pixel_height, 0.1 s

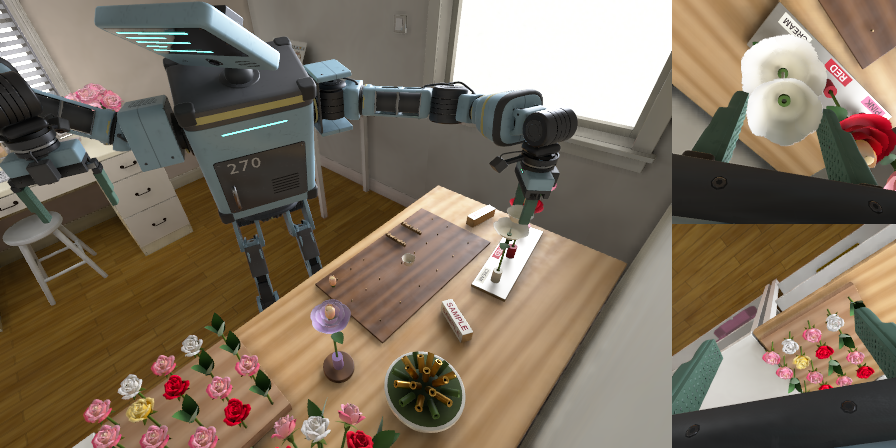R -531 348 533, 0 100 0, 93 0 37, 110. L 394 523 644, -1 100 0, 20 0 98, 57. Base. Camera 780, -6 63 77, 100 9 0

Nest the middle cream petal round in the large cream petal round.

R079206432 L520212249500500499498 B500500500
